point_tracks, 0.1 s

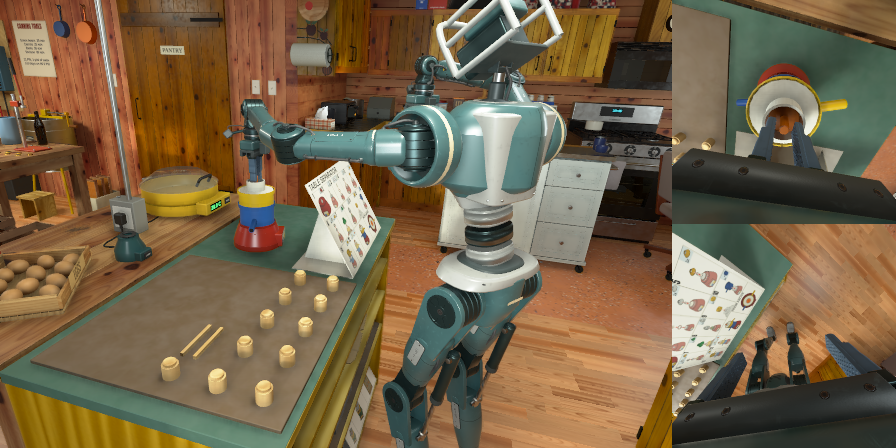R 283 -312 1369, -3 93 36, 83 -17 53, 110. L -258 -153 1304, -3 93 36, 29 -33 90, 24. Base. Camera 566, 3 -93 -36
0: (422.4, 93.8, 1.326)
1: (404.3, 132.0, 1.335)
2: (432.1, 129.9, 1.403)
10: (253.6, 137.9, 1.261)
11: (258.2, 173.9, 1.324)
12: (251.8, 177.0, 1.284)
base: (0.000, 0.000, 0.000)

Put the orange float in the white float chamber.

0: (422.4, 93.8, 1.326)
1: (404.3, 132.0, 1.335)
2: (432.0, 129.9, 1.403)
10: (253.5, 136.2, 1.259)
11: (258.1, 172.4, 1.322)
12: (251.7, 175.4, 1.282)
